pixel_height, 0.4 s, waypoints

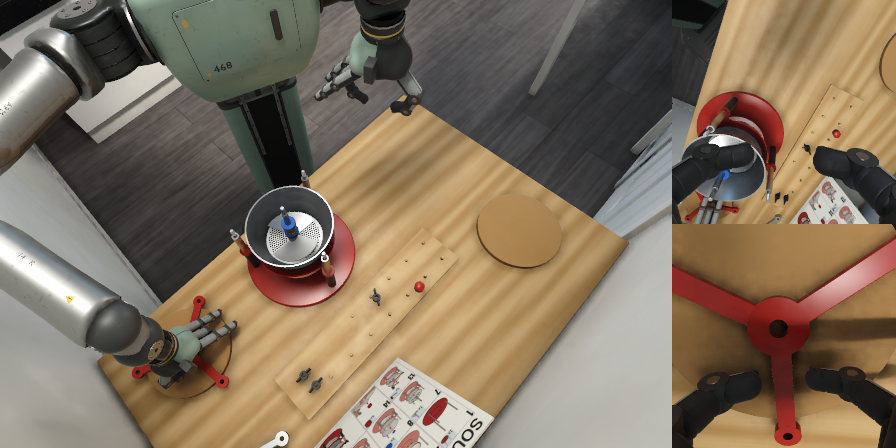R -359 845 97, -1 100 0, 58 0 81, 29, tips 0 -24 129, 23 99 133, 0 22 131, -23 99 132. L 37 520 469, 0 100 0, 92 0 -40, 40, tips 0 29 129, 23 -102 129, 0 -28 130, -23 -102 129. Base. Camera 873, -6 90 43, 100 7 0

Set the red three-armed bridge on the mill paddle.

R197358012500500500499t500501500i500505495m500499500r500504496 L378105353t500500499i500500501m500499500r500500500
